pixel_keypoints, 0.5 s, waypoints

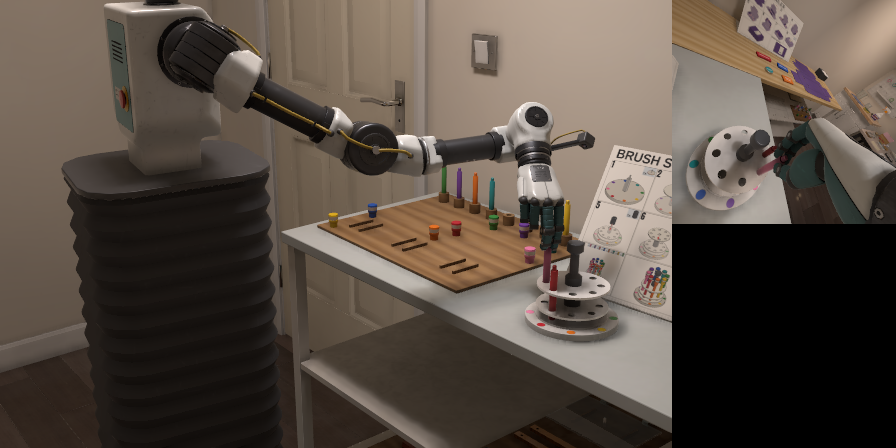R 379 31 1550, 2 97 23, 0 23 -97, 3, tips 16 38 124, 24 58 125, 7 56 126, -11 43 56, -22 42 51. Base. Camera 691, -3 -95 -32

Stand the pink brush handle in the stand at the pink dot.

R710458508707553506709557510t501513495i499493498m500495498r500500500l501499501 B500500500
